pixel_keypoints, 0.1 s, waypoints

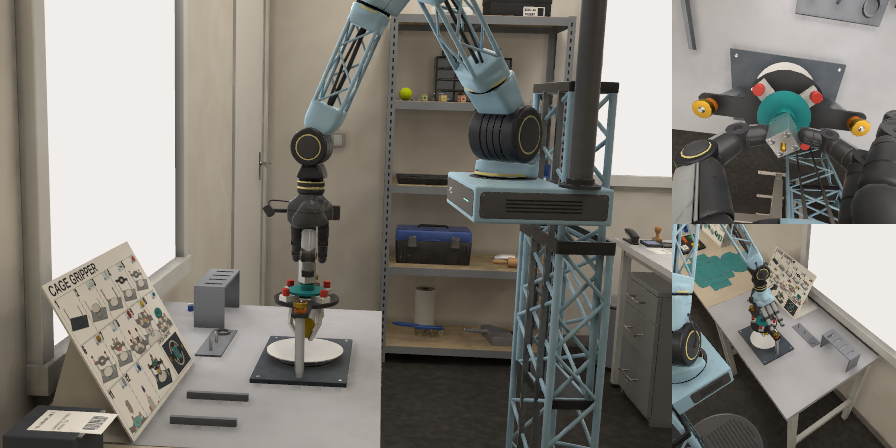R -61 108 1708, -4 99 14, -2 -14 99, 33, tips 0 -29 158, 30 125 157, 0 27 160, -30 123 158. Base. Camera 574, 3 -99 -15

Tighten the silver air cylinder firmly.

R473491500466574503476569497t500501499i500500500m500497499r500502498 B500500500
